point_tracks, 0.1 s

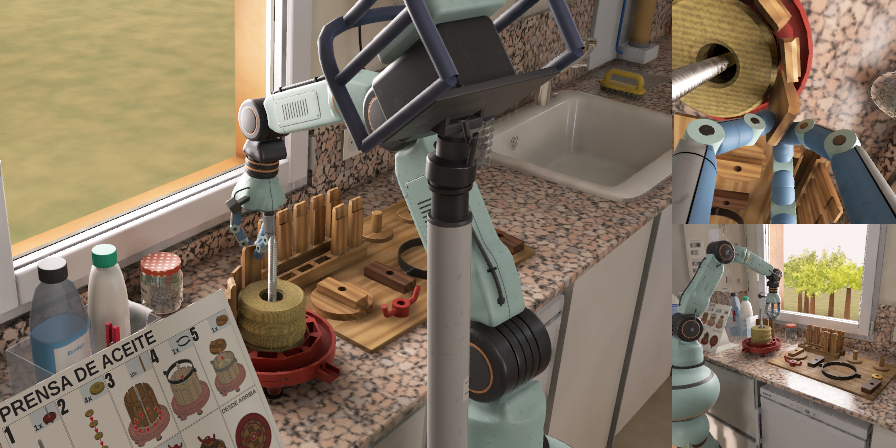R -150 44 1794, -12 90 41, -56 -40 73, 4, tips 0 -16 146, -1 4 143, -10 5 145. Base. Camera 1060, 4 -89 -45
0: (258.8, 187.0, 1.745)
1: (256.2, 250.1, 1.785)
2: (249.6, 244.5, 1.803)
3: (0.000, -0.016, 0.146)
4: (-0.001, 0.004, 0.143)
5: (-0.010, 0.005, 0.145)
base: (0.000, 0.000, 0.000)

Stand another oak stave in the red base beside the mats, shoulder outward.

0: (260.0, 192.6, 1.750)
1: (260.8, 258.3, 1.782)
2: (247.2, 246.6, 1.818)
3: (-0.001, 0.014, 0.126)
4: (-0.026, -0.016, 0.115)
5: (0.021, -0.012, 0.117)
